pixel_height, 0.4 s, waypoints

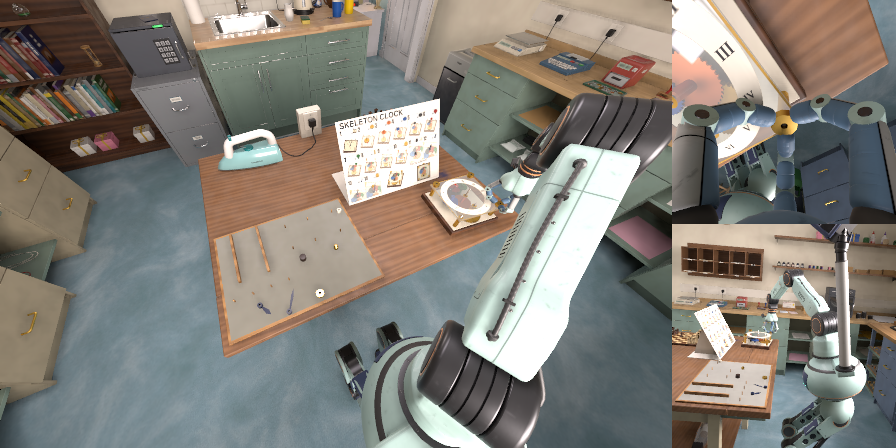R 563 598 499, 1 100 0, 71 -1 -71, 19, tips 0 -17 132, 17 5 132, -14 10 132. Base. Head -24 55. Camera 679, 0 82 57, 100 0 0

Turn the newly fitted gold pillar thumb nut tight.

R497204082500562500485t500510492i482499489m510486489 B500500500 E501500
